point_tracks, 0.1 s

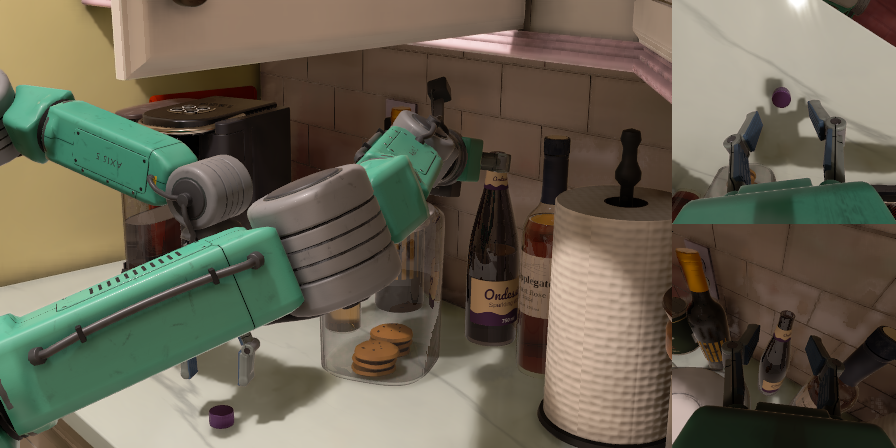R 184 -83 1292, 47 -3 88, 88 14 -46, 58. L -139 172 1163, 1 96 28, -96 -7 27, 58. Base. Camera 560, -1 -96 -28
0: (442.6, 155.9, 1.185)
1: (448.8, 155.9, 1.309)
2: (505.4, 162.3, 1.274)
10: (212.2, 272.9, 1.129)
11: (185.7, 366.1, 1.173)
12: (247.5, 373.6, 1.152)
base: (0.000, 0.000, 0.000)

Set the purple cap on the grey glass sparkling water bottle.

0: (453.3, 156.6, 1.210)
1: (458.4, 156.7, 1.334)
2: (514.1, 162.9, 1.298)
10: (214.9, 290.0, 1.134)
11: (188.3, 382.2, 1.178)
12: (249.8, 390.0, 1.157)
